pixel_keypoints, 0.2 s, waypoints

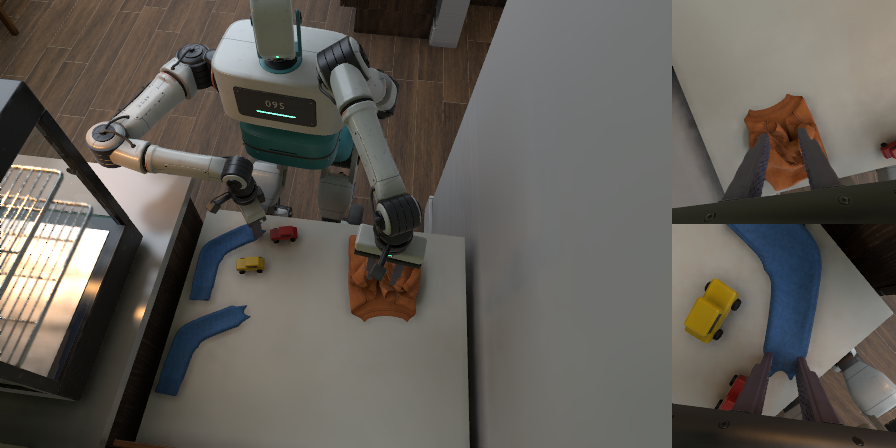R -227 10 1239, -1 49 87, -50 -76 42, 33. L 101 112 971, -1 50 87, -97 -22 11, 40. Base. Camera 1829, 1 -50 -87

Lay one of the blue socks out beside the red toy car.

R411471502422514504415495501 L551539500532570500558580500 B500500500
